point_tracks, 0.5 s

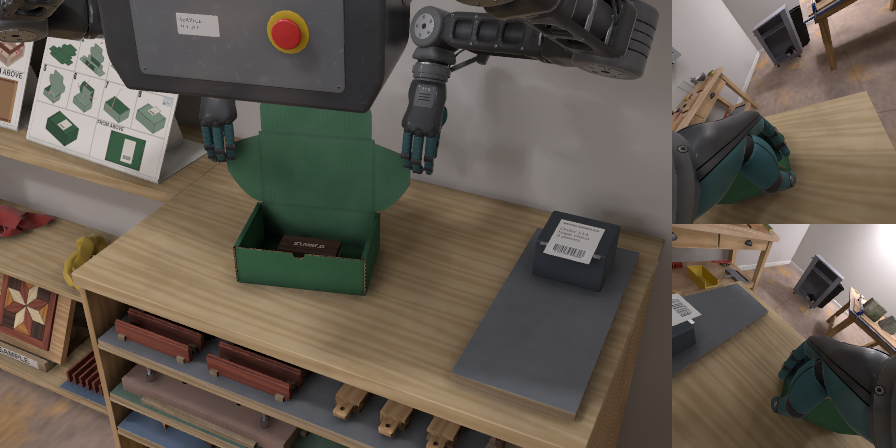R 164 -113 1479, 6 76 65, -33 63 -70, 29, tips 15 26 124, 21 70 125, 4 71 125, -12 69 121. L -217 -139 1550, 3 76 65, 0 -65 76, 25, tips 15 -28 124, 20 -67 125, 4 -68 125, -12 -68 122. Base. Camera 897, -2 -84 -54
0: (429.5, 100.6, 1.400)
1: (431.9, 150.6, 1.496)
2: (424.8, 166.8, 1.461)
3: (0.015, 0.026, 0.124)
4: (0.021, 0.070, 0.125)
5: (0.004, 0.071, 0.125)
6: (-0.012, 0.069, 0.121)
10: (208.9, 91.8, 1.472)
11: (218.7, 140.7, 1.567)
12: (216.1, 154.8, 1.533)
13: (0.015, -0.028, 0.124)
14: (0.020, -0.067, 0.125)
15: (0.004, -0.068, 0.125)
16: (-0.012, -0.068, 0.122)
base: (0.000, 0.000, 0.000)

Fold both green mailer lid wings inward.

0: (396.0, 99.3, 1.408)
1: (399.8, 150.3, 1.502)
2: (393.2, 163.9, 1.472)
3: (0.015, 0.030, 0.123)
4: (0.021, 0.066, 0.125)
5: (0.004, 0.066, 0.125)
6: (-0.012, 0.067, 0.122)
10: (226.3, 93.5, 1.464)
11: (235.1, 142.8, 1.559)
12: (232.9, 156.4, 1.526)
14: (0.021, -0.065, 0.125)
15: (0.004, -0.066, 0.125)
16: (-0.012, -0.067, 0.122)
